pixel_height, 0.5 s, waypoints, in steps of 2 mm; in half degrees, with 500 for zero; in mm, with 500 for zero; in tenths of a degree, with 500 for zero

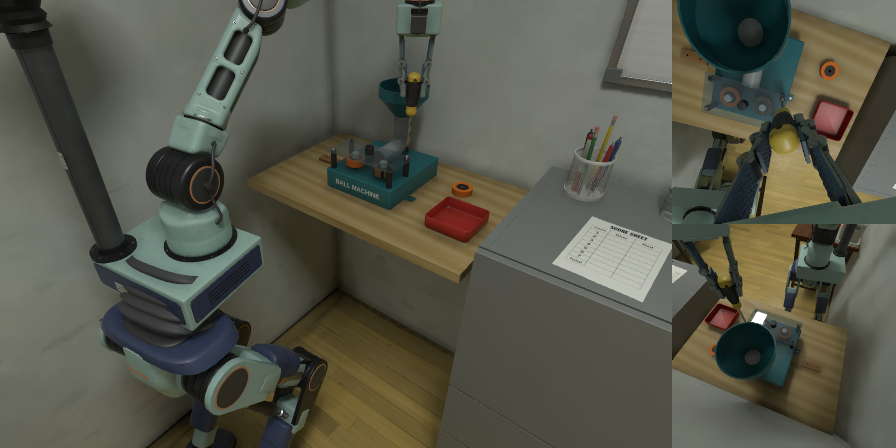R 177 324 1041, 0 100 0, 99 0 -15, 32. Base. Camera 1425, -1 57 82, 100 2 0

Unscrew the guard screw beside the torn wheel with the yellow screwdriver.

R412090546500500500491
